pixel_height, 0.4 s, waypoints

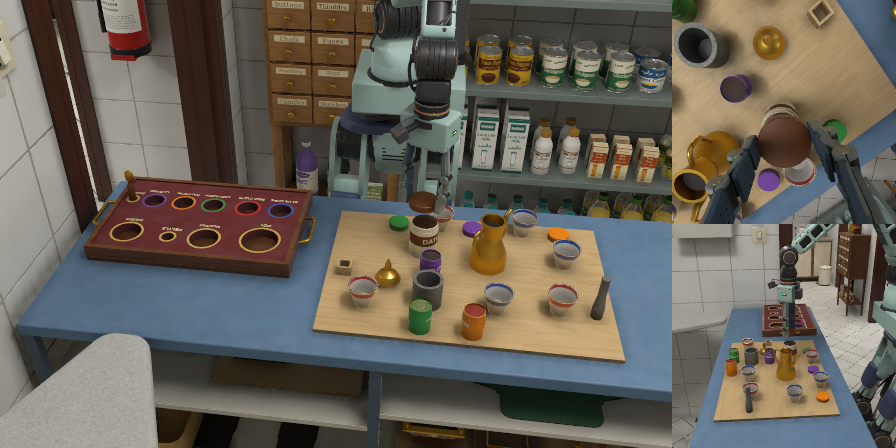R 168 760 1161, -1 100 1, -84 -1 55, 57. Base. Camera 904, 0 58 82, 100 0 0

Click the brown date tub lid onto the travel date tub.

R425203126499496499489 B500500500
